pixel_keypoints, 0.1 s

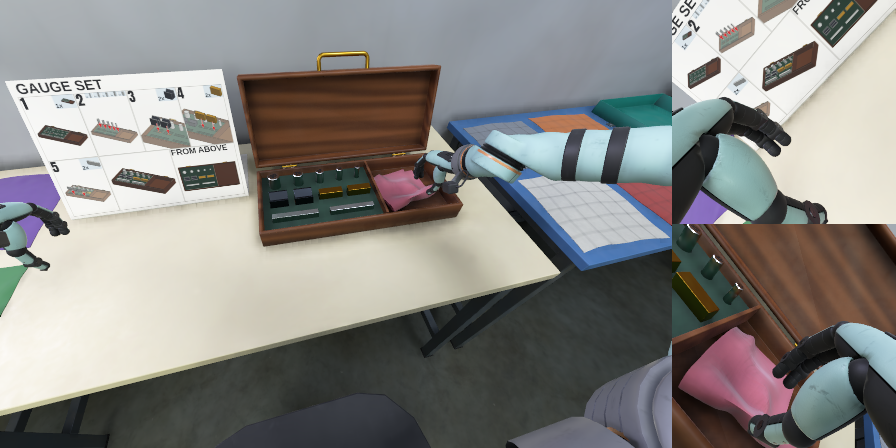R 207 -97 624, -10 50 86, -38 -82 43, 36, tips 13 15 105, 18 63 105, 4 63 105. L -456 36 425, -3 64 77, 25 75 -61, 56, tips 13 -5 104, 18 -73 105, 4 -74 105. Base. Head -14 43. Camera 518, 3 -64 -77

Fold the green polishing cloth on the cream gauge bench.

R611367447594446452582415461t500500500i500500501m500500501 L144450500205564496225503503t500500500i500500500m500500500 B500500500 E501500
